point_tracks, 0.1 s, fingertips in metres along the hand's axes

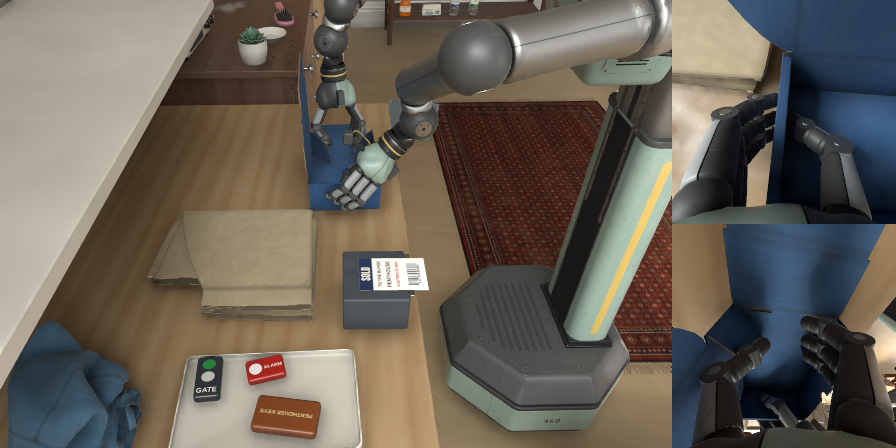R 6 -207 1300, 8 86 51, 96 -20 19, 35, tips 0 -25 143, 23 27 146, 0 27 146, -23 29 146. L 5 -61 1152, -68 62 38, -7 -57 82, 4, tips 0 10 143, 23 -12 146, 0 -11 146, -23 -11 146. Base. Camera 721, -1 -77 -64
0: (333.9, 89.3, 1.238)
1: (326.7, 139.8, 1.295)
2: (348.5, 136.0, 1.305)
3 thumb: (0.000, -0.025, 0.143)
4 index: (0.023, 0.027, 0.146)
5 middle: (0.000, 0.027, 0.146)
6 ring: (-0.023, 0.029, 0.146)
10: (377.0, 157.5, 1.107)
11: (336.9, 191.9, 1.162)
12: (337.7, 197.7, 1.143)
13 thumb: (0.000, 0.010, 0.143)
14 index: (0.023, -0.012, 0.146)
15 middle: (0.000, -0.011, 0.146)
16 ring: (-0.023, -0.011, 0.146)
base: (0.000, 0.000, 0.000)

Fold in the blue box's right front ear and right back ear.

0: (334.0, 90.4, 1.237)
1: (324.0, 141.3, 1.292)
2: (351.0, 136.7, 1.305)
3 thumb: (0.000, -0.037, 0.146)
4 index: (0.023, 0.032, 0.147)
5 middle: (0.000, 0.032, 0.147)
6 ring: (-0.023, 0.032, 0.147)
10: (377.1, 158.2, 1.109)
11: (337.2, 193.1, 1.163)
12: (337.9, 198.0, 1.147)
13 thumb: (0.000, -0.009, 0.132)
14 index: (0.023, 0.001, 0.141)
15 middle: (0.000, 0.002, 0.140)
16 ring: (-0.023, 0.000, 0.140)
